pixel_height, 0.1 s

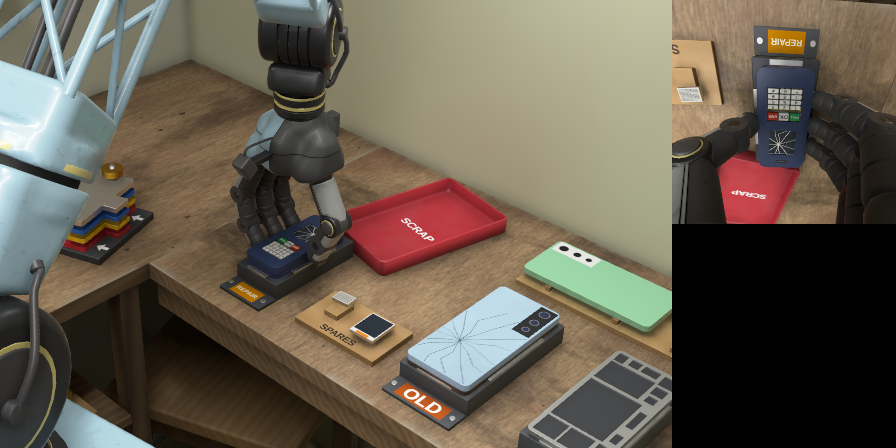R -36 758 1170, -2 100 1, -73 -2 69, 50, tips 0 -38 175, 30 35 178, 0 35 178, -30 35 178. Camera 806, 1 53 85, 100 -2 0

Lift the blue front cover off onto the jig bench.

R295232053500500500484t500542483i500477494m500477494r500477494
